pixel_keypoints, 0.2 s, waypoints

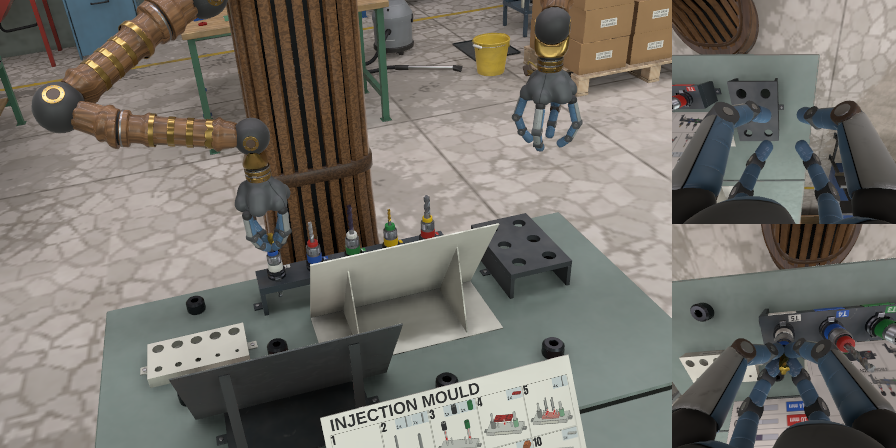R -158 45 1622, 10 84 53, 80 25 -55, 8, tips 0 -14 178, 14 0 177, 0 14 178, -14 0 177. L 525 -215 1677, 10 85 52, 52 -49 69, 58, tips 0 39 179, 39 0 179, 0 -38 179, -39 0 178. Base. Camera 1884, -10 -84 -53

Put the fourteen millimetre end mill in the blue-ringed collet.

R427465502431527500438529503t500501500i498500499m500498499r502500499 L710303500711363499702379502t500500499i500500500m500500500r501500500 B500500500
